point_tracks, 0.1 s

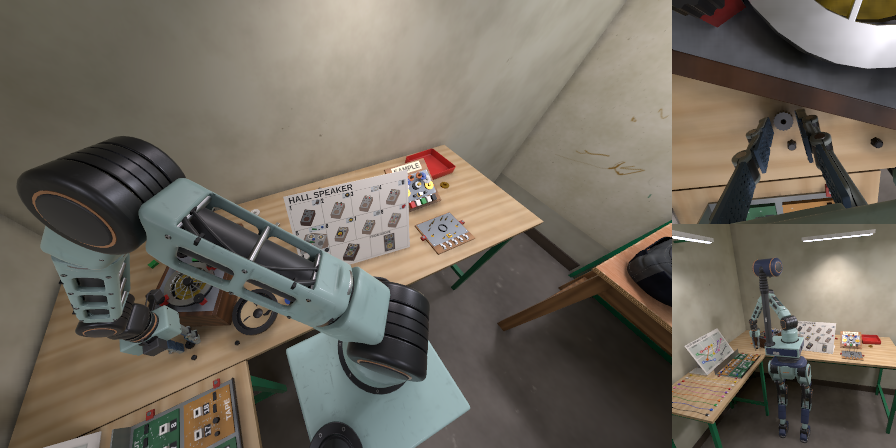R -429 340 642, 0 61 79, 85 -42 32, 33. Base. Head -24 52. Camera 1548, 0 -61 -79
0: (159.4, 332.2, 0.547)
1: (175.3, 347.3, 0.633)
2: (195.0, 336.4, 0.650)
base: (0.000, 0.000, 0.000)
head: (-0.420, 0.909)

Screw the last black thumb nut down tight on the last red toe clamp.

0: (161.1, 333.0, 0.552)
1: (176.6, 347.7, 0.639)
2: (196.1, 337.0, 0.656)
head: (-0.419, 0.908)
